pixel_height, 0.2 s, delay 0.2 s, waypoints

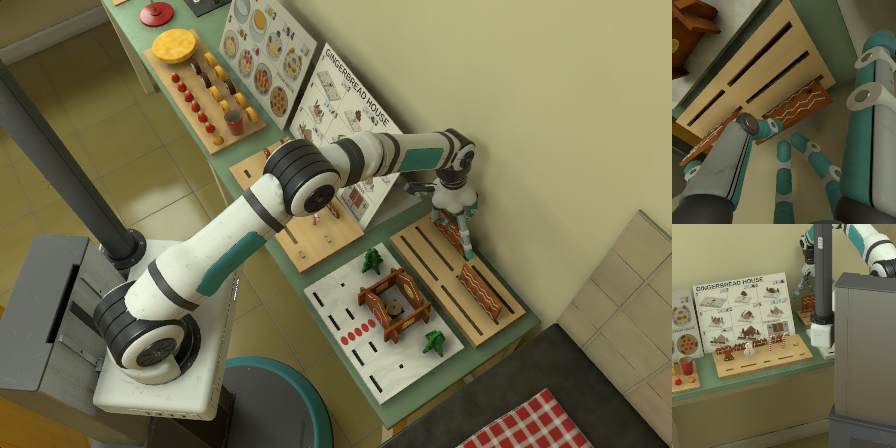R 211 1225 721, 11 99 -6, 86 -6 50, 17, tips 0 -17 146, 111 -36 131, 9 13 147, -9 13 146, -110 -35 132. Base. Camera 1370, -5 86 50, 100 6 0

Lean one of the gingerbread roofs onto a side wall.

R453217136500496500499t500501500i502500499m500500500r500500500l496498496 B501500500
